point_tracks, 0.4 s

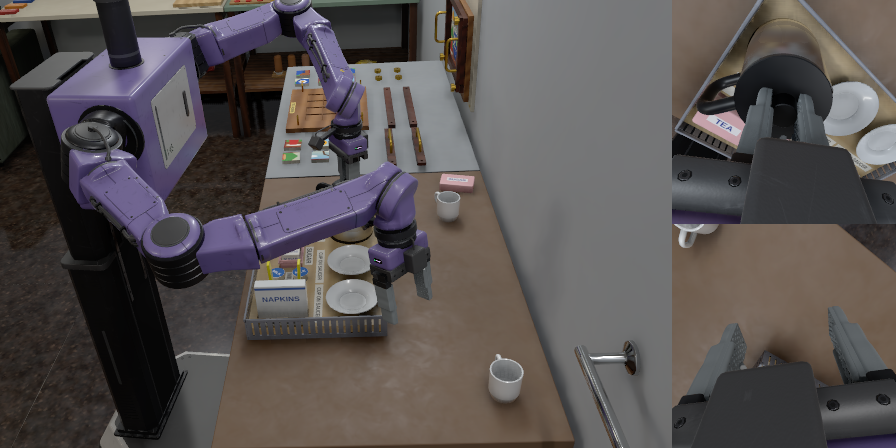R 121 135 1117, 18 89 42, -73 41 -55, 76. L 31 -98 1523, 5 83 55, 49 46 -74, 22. Base. Camera 937, -5 -83 -56
0: (396.4, 240.3, 1.066)
1: (424.9, 289.1, 1.143)
2: (386.8, 316.0, 1.090)
10: (346.1, 133.7, 1.456)
11: (353.1, 184.5, 1.507)
12: (343.9, 176.9, 1.538)
base: (0.000, 0.000, 0.000)

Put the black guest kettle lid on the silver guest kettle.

0: (397.8, 240.9, 1.066)
1: (426.0, 289.7, 1.143)
2: (388.0, 316.5, 1.091)
10: (346.1, 131.4, 1.453)
11: (352.0, 181.4, 1.507)
12: (344.9, 175.6, 1.531)
